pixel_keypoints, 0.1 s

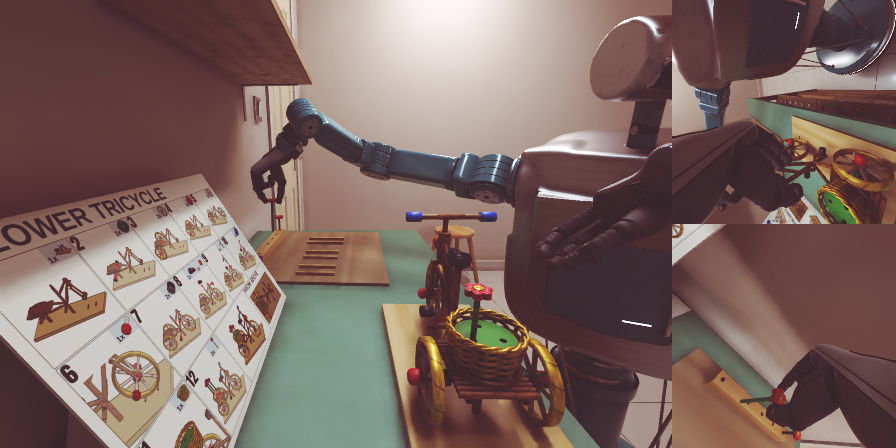R -166 -65 808, 5 86 50, -98 -5 19, 11, tips 15 29 125, 15 65 126, 7 45 64. L 259 40 358, -75 65 16, -23 -3 -97, 30, tips 15 -25 124, 21 -69 125, 4 -69 125. Base. Camera 1121, -1 -97 -25

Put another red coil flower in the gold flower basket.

R429388425439461433430461427t500509498i501492498m500500500 L819446501736553494714548506t500500500i500500500m500500500 B500500500
